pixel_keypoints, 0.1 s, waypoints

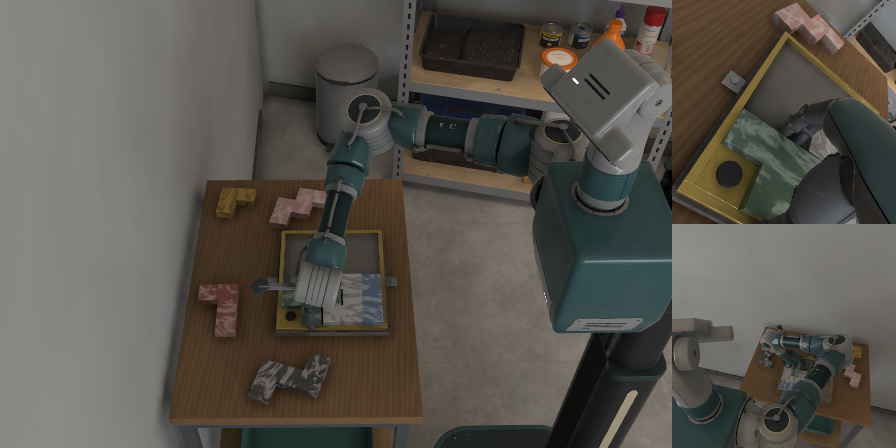R -49 160 1494, -1 68 73, -2 -73 68, 82, tips 15 -1 124, 24 96 125, 6 96 125, -10 42 56, -22 41 51. Base. Camera 1241, -1 -68 -74

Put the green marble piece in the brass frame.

R473561500474653498476586502t500494500i500503500m500503500r500498503l501497503 B500500500
